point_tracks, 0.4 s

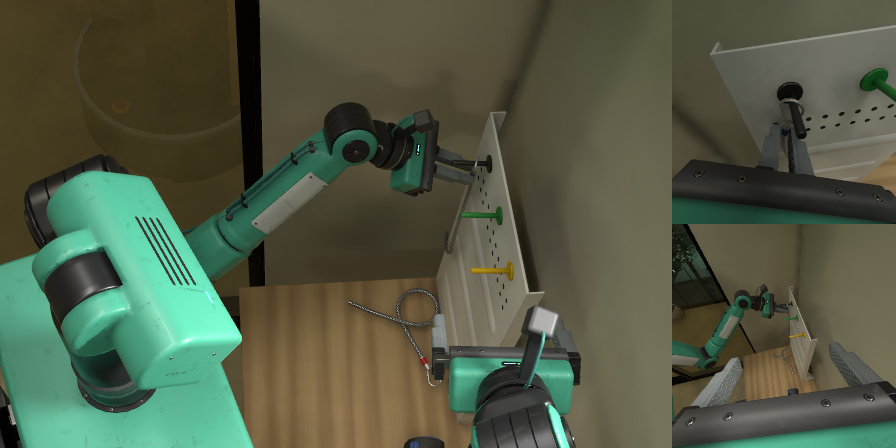R 168 109 996, 5 -40 92, 100 2 -5, 110. L 201 -80 1488, 86 24 45, -13 96 -26, 11. Base. Camera 1709, 6 -49 -87
0: (510.6, 393.4, 0.887)
1: (434.0, 326.9, 1.000)
2: (560.6, 329.6, 0.993)
10: (400.4, 149.8, 1.434)
11: (463.9, 180.8, 1.484)
12: (465.9, 161.8, 1.492)
base: (0.000, 0.000, 0.000)

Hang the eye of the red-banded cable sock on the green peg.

0: (510.5, 393.4, 0.887)
1: (434.0, 326.9, 1.000)
2: (560.6, 329.6, 0.993)
10: (400.5, 149.8, 1.434)
11: (463.1, 189.8, 1.480)
12: (466.9, 152.9, 1.496)
